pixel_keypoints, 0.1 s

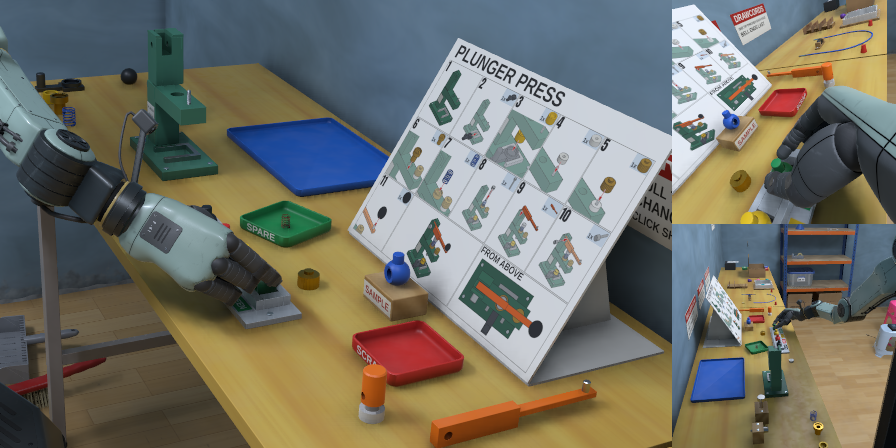R -89 56 1293, 61 39 69, 58 36 -73, 11, tips 21 34 149, 21 75 150, 8 54 77, -13 50 70. Camera 623, 6 -91 -40

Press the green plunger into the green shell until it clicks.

R353509500418562498430575501t499502500i500501500m500499508r500498508
